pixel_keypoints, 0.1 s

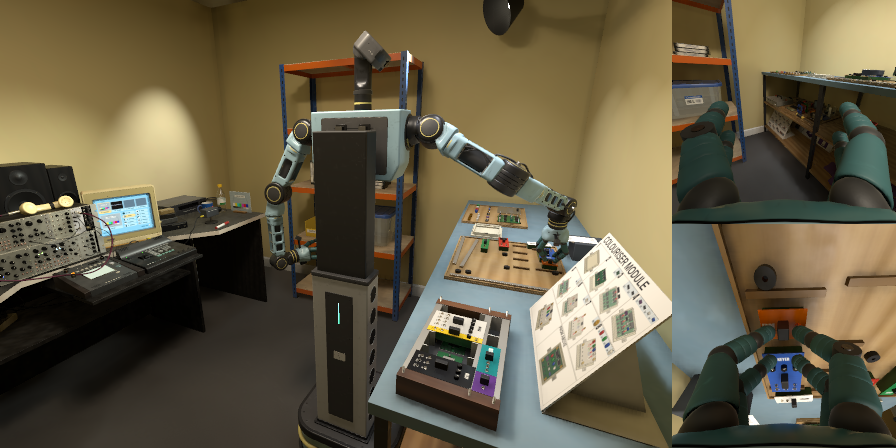R 812 123 1290, 13 86 49, -89 -12 43, 16, tips 19 -16 131, 19 16 131, -19 16 131, -19 -16 131. L -62 109 1590, 85 -25 46, 51 20 -84, 112, tips 19 66 131, 19 -66 131, -19 -66 131, -19 66 131. Base. Camera 1401, -2 -96 -28

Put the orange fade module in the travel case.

R718506500715548502708545498t500505500i500495500m500495500r500505500 L463544500493539500479528500 B500500500
